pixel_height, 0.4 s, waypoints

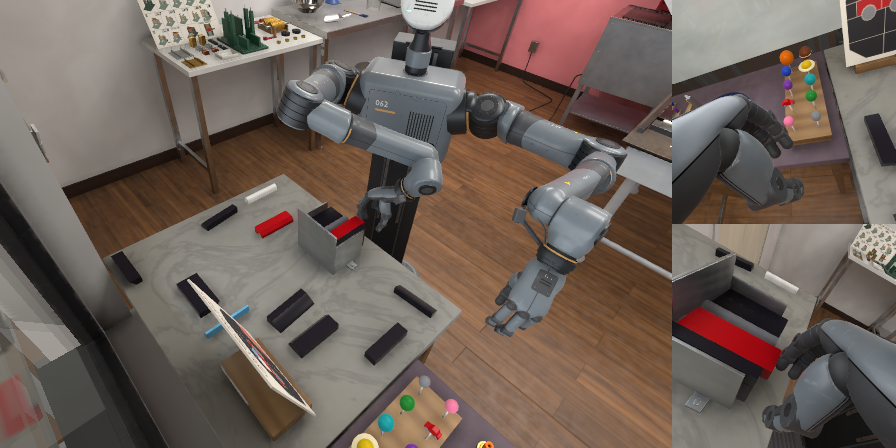R 145 745 795, -15 98 -16, -69 1 73, 43, tips 17 17 123, 26 76 125, 6 76 124, -13 40 66. L 356 622 424, -14 97 21, 44 -13 89, 35, tips 16 -21 124, 26 -73 124, 6 -72 125, -13 -41 67. Base. Camera 854, 4 69 72, 100 -6 0

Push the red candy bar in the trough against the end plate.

R369221110500500500501t500500500i501500500m500500500r500500499 L497310231t500500500i500500500m500500500r500500499 B500500500
